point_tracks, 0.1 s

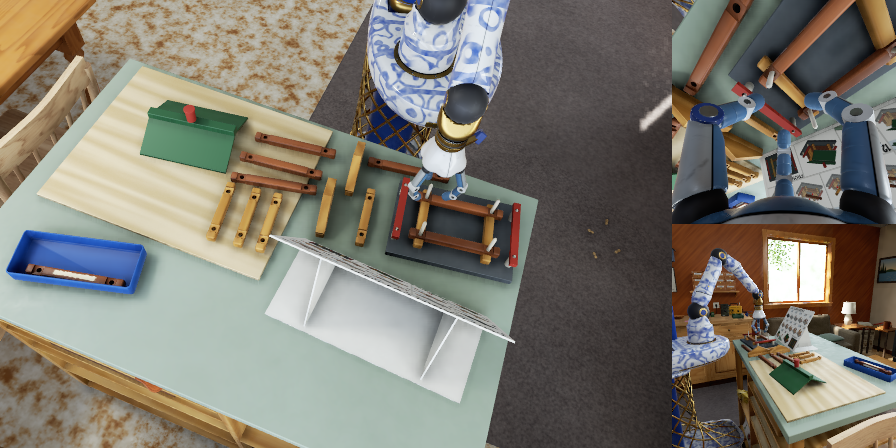R 202 -77 1111, -8 53 84, 5 85 -53, 53, tips 0 -34 146, 30 17 146, -31 18 147. Base. Camera 1022, 7 -50 -86
0: (444.8, 150.3, 1.010)
1: (427.5, 173.0, 1.130)
2: (432.5, 201.0, 1.092)
3: (0.000, -0.034, 0.146)
4: (0.030, 0.017, 0.146)
5: (-0.031, 0.018, 0.147)
base: (0.000, 0.000, 0.000)

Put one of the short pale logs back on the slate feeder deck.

0: (416.7, 150.4, 1.005)
1: (399.3, 173.6, 1.124)
2: (408.4, 200.4, 1.089)
3: (0.000, -0.033, 0.146)
4: (0.029, 0.017, 0.146)
5: (-0.029, 0.017, 0.147)
